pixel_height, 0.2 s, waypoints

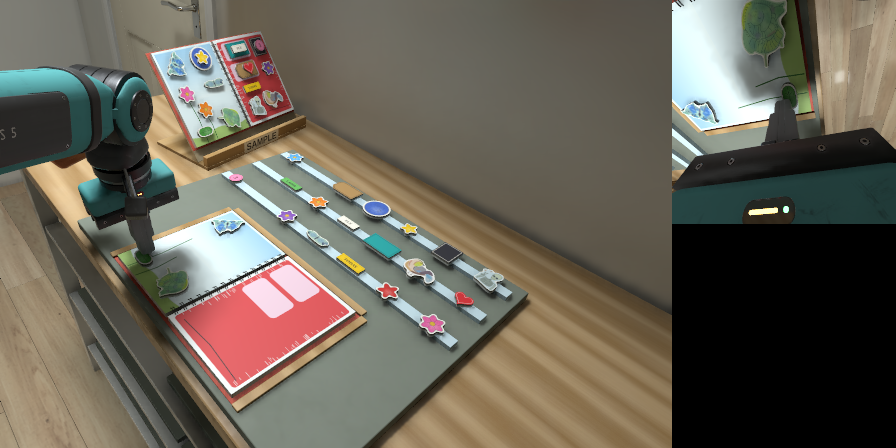R -246 446 532, 1 100 10, -75 7 -66, 0. Camera 492, 5 59 81, 100 -9 0

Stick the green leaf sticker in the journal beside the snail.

R144245042
